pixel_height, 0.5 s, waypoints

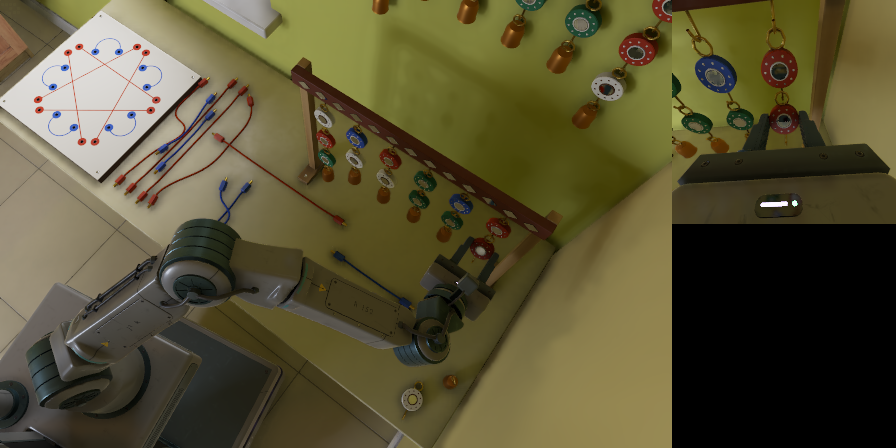R 250 886 284, 57 32 76, 80 0 -60, 41. Base. Camera 1131, -1 93 36, 100 1 0

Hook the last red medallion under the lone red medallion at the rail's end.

R482247226528500479517 B500500500
